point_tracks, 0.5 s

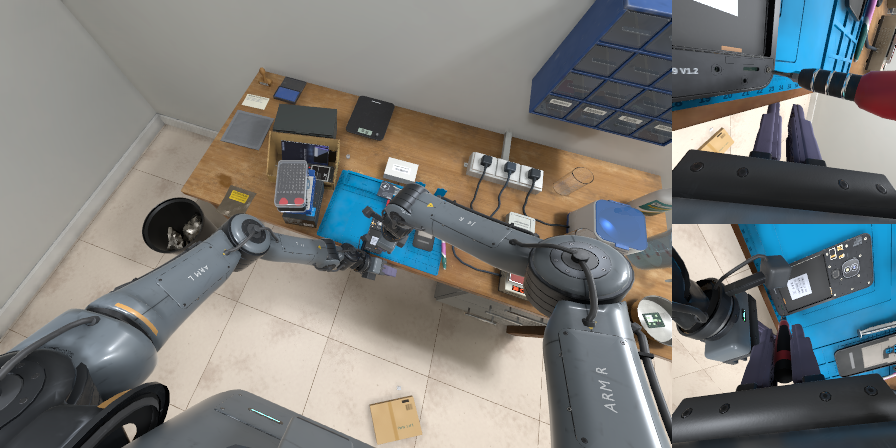R 157 65 816, 0 36 93, 49 -81 32, 19. L 194 170 898, 80 33 50, 54 -5 -84, 12. Camera 886, 0 -36 -93
0: (391.4, 230.9, 0.704)
1: (380.9, 248.4, 0.810)
2: (386.1, 238.2, 0.822)
10: (364.7, 262.6, 0.837)
11: (393.2, 271.6, 0.884)
12: (386.6, 270.6, 0.911)

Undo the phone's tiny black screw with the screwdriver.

0: (391.7, 231.1, 0.704)
1: (380.7, 243.1, 0.816)
2: (386.9, 243.5, 0.816)
10: (364.8, 262.7, 0.838)
11: (393.2, 271.6, 0.884)
12: (386.6, 270.6, 0.911)
